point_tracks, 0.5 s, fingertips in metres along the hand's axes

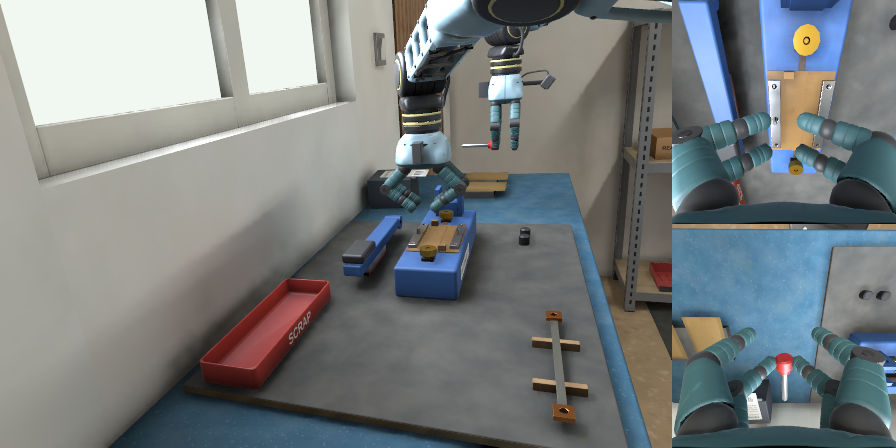R 355 -175 1006, 10 95 30, -35 31 -88, 57, tips 19 -37 131, 19 37 131, -19 16 131, -19 -16 131. L 147 -18 786, 10 95 30, 93 2 -37, 22, tips 19 19 109, 19 -19 109, -19 -19 109, -19 19 109. Base. Camera 336, -10 -95 -30
0: (504.8, 80.1, 0.970)
1: (505.0, 136.7, 1.040)
2: (503.8, 142.7, 0.972)
3 thumb: (0.019, -0.037, 0.131)
4 index: (0.019, 0.037, 0.131)
5 middle: (-0.019, 0.016, 0.131)
6 ring: (-0.019, -0.016, 0.131)
10: (421.6, 138.8, 0.750)
11: (437.7, 212.4, 0.778)
12: (412.3, 212.2, 0.793)
13 thumb: (0.019, 0.019, 0.109)
14 index: (0.019, -0.019, 0.109)
15 middle: (-0.019, -0.019, 0.109)
16 ring: (-0.019, 0.019, 0.109)
base: (0.000, 0.000, 0.000)

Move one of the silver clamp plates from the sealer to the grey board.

0: (504.8, 80.1, 0.970)
1: (505.0, 136.6, 1.040)
2: (503.8, 142.6, 0.971)
5 middle: (-0.019, -0.001, 0.124)
6 ring: (-0.019, 0.001, 0.124)
10: (413.7, 144.5, 0.750)
11: (430.0, 218.0, 0.778)
12: (404.7, 217.5, 0.793)
14 index: (0.019, -0.020, 0.109)
15 middle: (-0.019, -0.020, 0.109)
16 ring: (-0.019, 0.020, 0.109)
